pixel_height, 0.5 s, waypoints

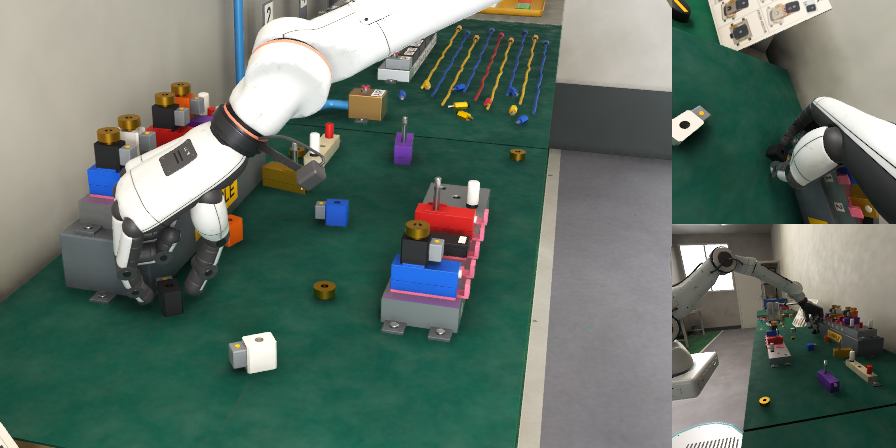R -183 485 889, -10 96 25, -92 1 -39, 19, tips 21 38 177, 22 95 178, 9 62 106, -14 57 94, -30 55 84. Base. Camera 517, 1 41 91, 100 -2 0

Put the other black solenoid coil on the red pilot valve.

R168284032500500500486t500509500i501490500m500500500r500500500l500500500 B500500500
